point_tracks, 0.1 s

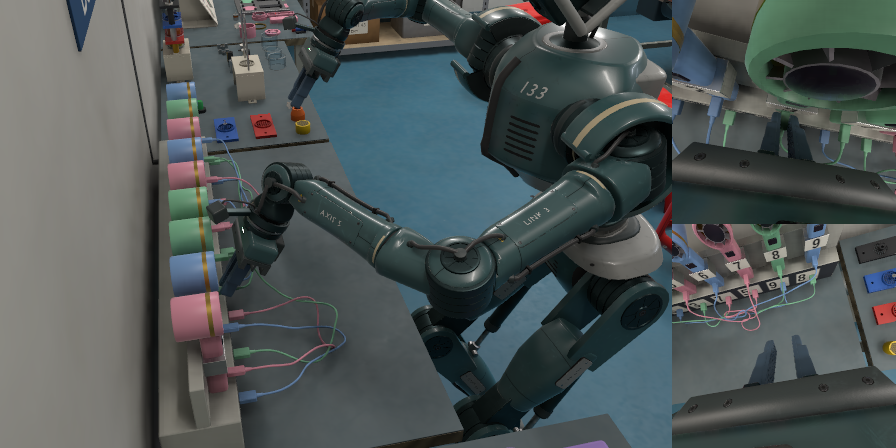R -85 -266 1382, -49 77 40, -22 -55 80, 23. L -176 99 1063, -50 77 40, -22 -56 80, 11. Base. Camera 791, -1 -82 -57
0: (322.2, 47.5, 1.334)
1: (296.6, 101.6, 1.364)
2: (293.1, 93.4, 1.399)
10: (260.6, 227.3, 1.015)
11: (226.2, 277.6, 1.075)
12: (227.9, 289.8, 1.050)
base: (0.000, 0.000, 0.000)

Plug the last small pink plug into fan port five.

0: (322.4, 47.4, 1.334)
1: (296.7, 101.5, 1.364)
2: (293.2, 93.4, 1.399)
10: (261.2, 227.2, 1.015)
11: (226.5, 275.3, 1.080)
12: (228.9, 292.1, 1.046)
